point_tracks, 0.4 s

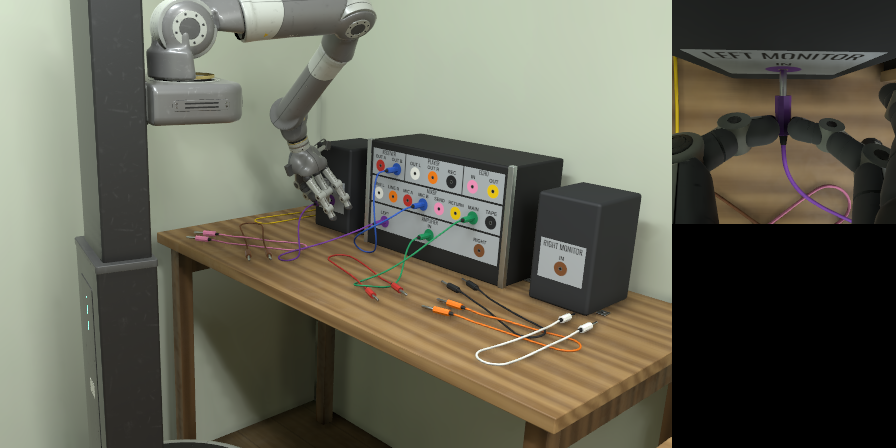R -50 -64 2126, 28 83 48, 63 22 -74, 6, tips 0 -16 158, 30 94 176, 0 13 162, -30 94 177. Camera 599, 3 -96 -27
0: (305.2, 164.4, 2.068)
1: (314.8, 199.9, 2.136)
2: (320.4, 201.7, 2.116)
3: (0.000, -0.016, 0.158)
4: (0.030, 0.094, 0.176)
5: (0.000, 0.013, 0.162)
6: (-0.030, 0.094, 0.177)

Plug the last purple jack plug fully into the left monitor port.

0: (304.6, 166.0, 2.069)
1: (317.9, 199.3, 2.140)
2: (322.2, 200.7, 2.125)
3: (0.000, -0.006, 0.152)
5: (0.000, -0.002, 0.152)
